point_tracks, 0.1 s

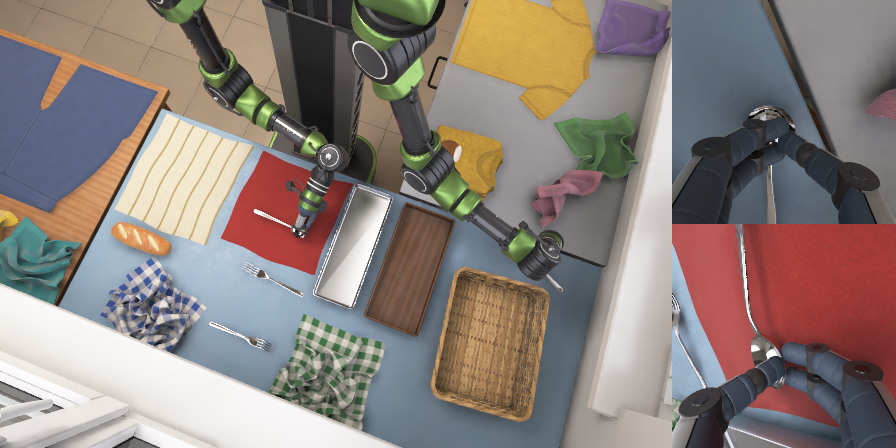R -96 3 1271, -25 59 76, 45 -63 63, 0, tips 0 -7 143, 12 7 145, -12 6 145. L 562 73 1253, 11 14 98, 78 -63 0, 0, tips 0 4 145, 12 -5 146, -12 -5 146. Base. Camera 1268, 1 -23 -97
0: (310.7, 197.9, 1.179)
1: (300.6, 226.2, 1.264)
2: (304.0, 221.9, 1.277)
3: (0.000, -0.007, 0.143)
4: (0.012, 0.007, 0.145)
5: (-0.012, 0.006, 0.145)
10: (544.6, 244.6, 1.135)
11: (531.9, 246.1, 1.253)
12: (526.6, 250.4, 1.253)
13: (0.000, 0.004, 0.145)
14: (0.012, -0.005, 0.146)
15: (-0.012, -0.005, 0.146)
base: (0.000, 0.000, 0.000)

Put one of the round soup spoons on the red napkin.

0: (311.0, 198.3, 1.183)
1: (300.9, 226.5, 1.268)
2: (304.3, 222.2, 1.281)
3: (0.000, 0.000, 0.140)
4: (0.012, 0.000, 0.142)
5: (-0.012, 0.002, 0.142)
13: (0.000, 0.002, 0.144)
14: (0.012, -0.003, 0.146)
15: (-0.012, -0.003, 0.145)
